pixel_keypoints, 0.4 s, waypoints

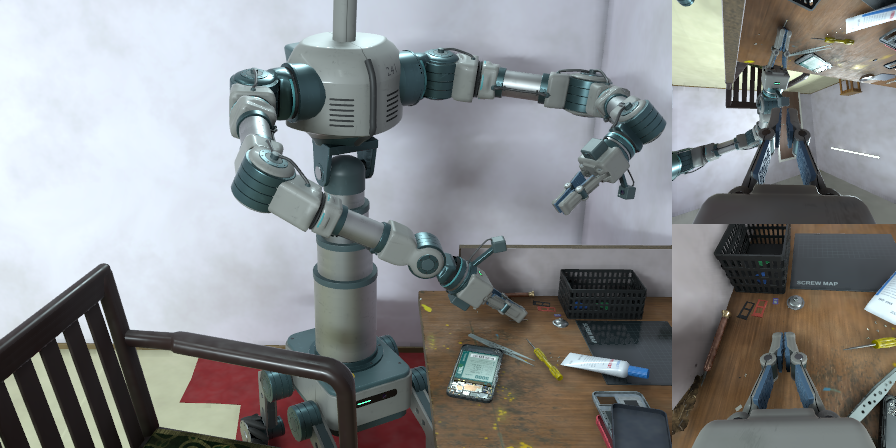R 339 166 1429, 82 50 27, 7 38 -92, 1. L 421 -37 1404, -70 70 -11, 38 24 -89, 6. Base. Camera 1475, -2 -93 -38

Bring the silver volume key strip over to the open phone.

R628544482675590485676603483 L763409499726479496716475501 B500500500
